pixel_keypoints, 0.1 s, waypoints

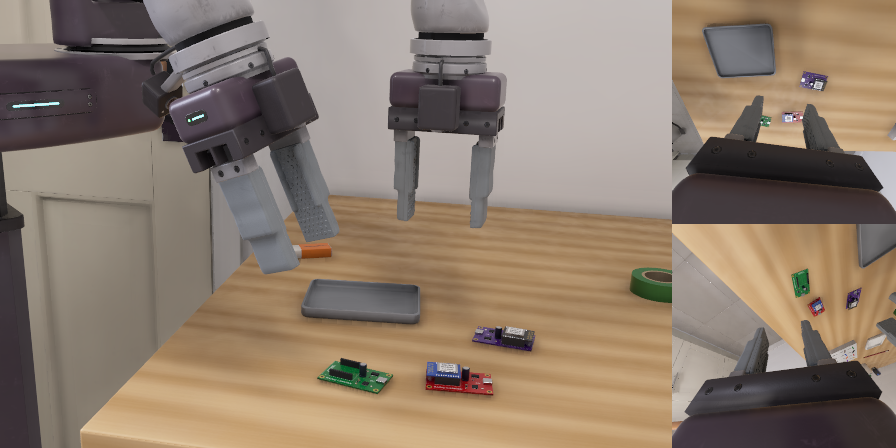R -28 10 545, 36 91 22, 49 -38 78, 47. L 97 -14 686, -1 96 27, 94 10 -32, 56. Camera 304, 3 -96 -28

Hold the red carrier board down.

R399290498435553498484498498 L612277500645480501564469499
